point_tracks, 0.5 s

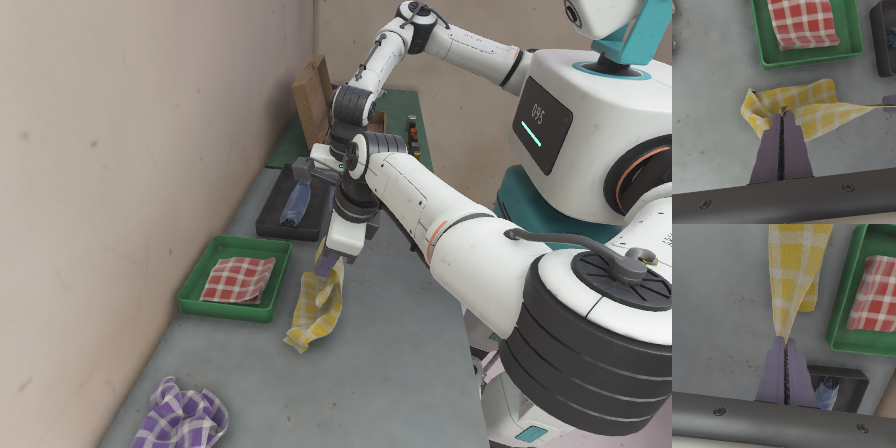R -1 -7 814, -12 76 64, -99 -17 1, 2. L -22 75 660, -28 60 75, 15 -74 66, 3. Base. Camera 624, 4 -81 -58
0: (341.8, 172.9, 0.737)
1: (339.4, 220.7, 0.814)
2: (329.4, 219.0, 0.814)
10: (342.7, 224.8, 0.571)
11: (323.3, 260.8, 0.668)
12: (321.1, 271.3, 0.653)
base: (0.000, 0.000, 0.000)

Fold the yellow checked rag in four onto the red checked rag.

0: (375.8, 200.3, 0.764)
1: (368.3, 243.6, 0.841)
2: (359.3, 241.8, 0.841)
10: (377.9, 252.0, 0.599)
11: (359.3, 287.1, 0.693)
12: (358.4, 296.3, 0.680)
base: (0.000, 0.000, 0.001)
